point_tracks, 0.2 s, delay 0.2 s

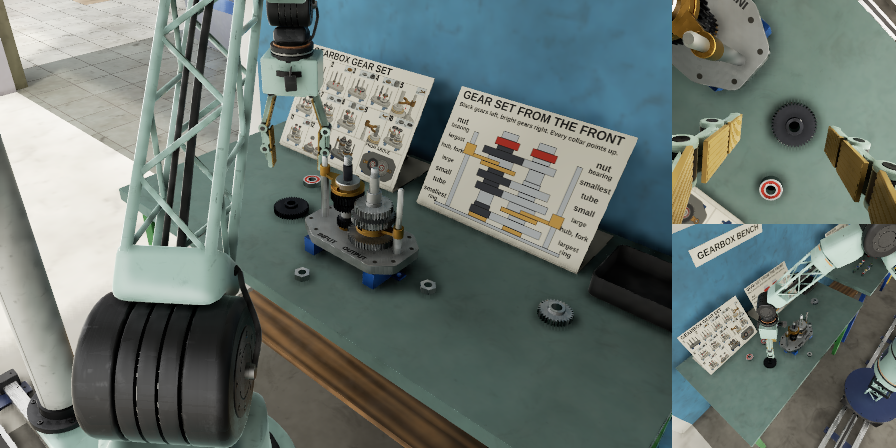R -90 -151 1389, 0 84 54, -99 -8 12, 101. Camera 798, 0 -83 -55
0: (293.5, 107.1, 1.325)
1: (321.7, 158.5, 1.382)
2: (269.5, 155.1, 1.397)

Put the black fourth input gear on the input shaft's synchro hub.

0: (288.6, 137.5, 1.385)
1: (315.9, 182.6, 1.454)
2: (264.9, 184.1, 1.447)
